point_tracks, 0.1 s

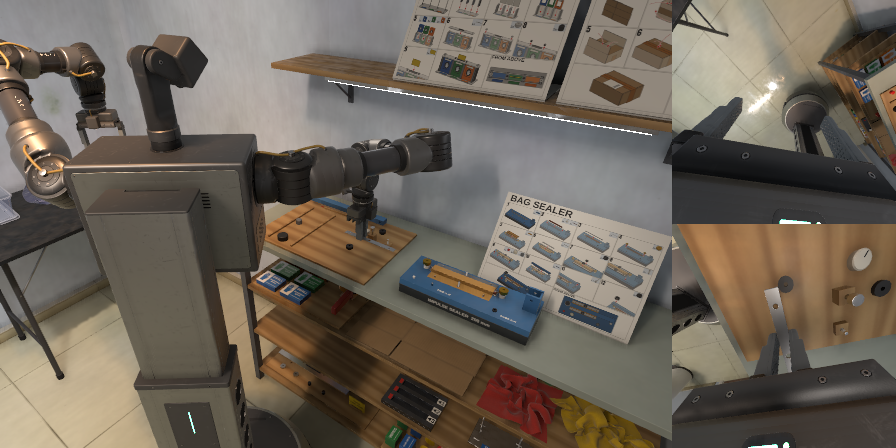R 85 36 1419, 0 86 52, 60 -42 68, 15. L -752 -251 1402, 1 86 52, 100 -2 2, 110. Base. Camera 864, -1 -86 -52
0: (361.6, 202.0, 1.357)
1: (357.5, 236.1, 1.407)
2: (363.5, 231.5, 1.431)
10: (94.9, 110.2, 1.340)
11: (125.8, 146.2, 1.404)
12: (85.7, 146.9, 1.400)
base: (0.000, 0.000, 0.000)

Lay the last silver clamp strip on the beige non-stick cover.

0: (375.8, 204.9, 1.324)
1: (371.7, 239.4, 1.376)
2: (376.6, 235.4, 1.396)
10: (94.9, 110.2, 1.340)
11: (125.8, 146.2, 1.403)
12: (85.6, 146.8, 1.400)
